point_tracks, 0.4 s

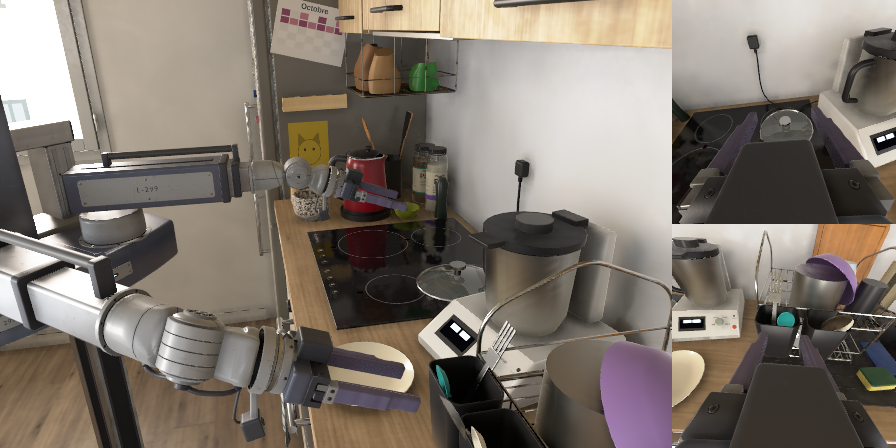R 74 186 591, 93 25 26, 17 35 -92, 48. L 140 -55 1188, 94 24 22, 12 36 -93, 80. Camera 1540, -4 -93 -36
0: (300.3, 365.8, 0.559)
1: (391.4, 366.4, 0.622)
2: (408.1, 404.2, 0.560)
10: (347.0, 185.6, 1.161)
11: (401.0, 206.1, 1.141)
12: (390.9, 192.5, 1.234)

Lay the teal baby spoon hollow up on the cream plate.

0: (339.3, 361.4, 0.565)
1: (425.8, 362.4, 0.628)
2: (446.1, 399.4, 0.565)
10: (347.0, 185.8, 1.161)
11: (401.0, 206.3, 1.141)
12: (390.9, 192.7, 1.234)
